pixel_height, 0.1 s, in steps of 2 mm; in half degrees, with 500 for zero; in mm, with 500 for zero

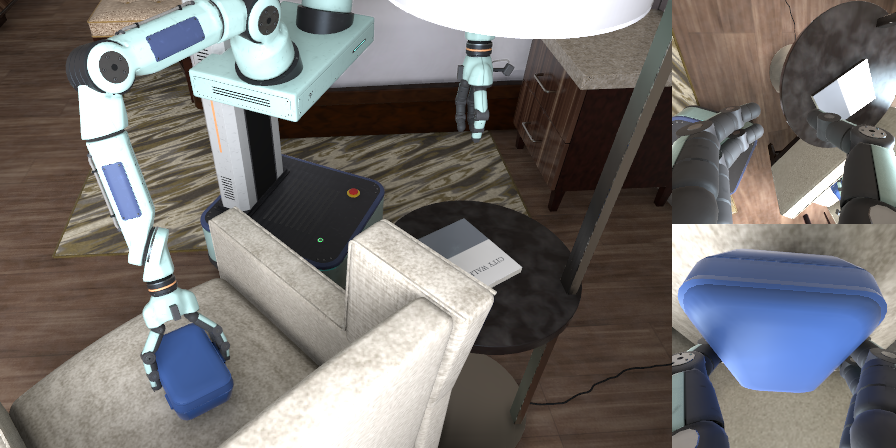R -326 1051 703, 24 86 -46, 83 6 55, 126, tips 0 -77 177, 15 69 178, -15 74 178. L 331 763 1193, 2 97 -26, 6 -26 -96, 58, tips 0 41 177, 15 -39 178, -15 -39 178. Camera 1558, 0 67 74, 100 1 0

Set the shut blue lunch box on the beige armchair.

R189366249500500501485t500534502i500480502m500470501 L471127397500500500501t500500500i500500500m500500500
